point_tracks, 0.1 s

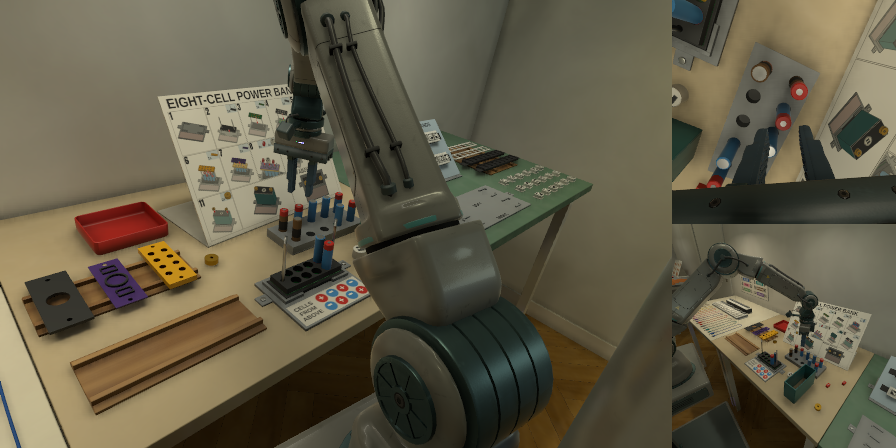R -75 -75 895, -12 87 48, -95 -24 20, 28. Camera 1282, 12 -87 -48
0: (304.2, 131.5, 0.838)
1: (310.1, 189.6, 0.891)
2: (288.7, 184.6, 0.900)

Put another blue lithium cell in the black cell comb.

0: (303.9, 141.4, 0.847)
1: (309.7, 198.3, 0.900)
2: (288.5, 193.2, 0.910)
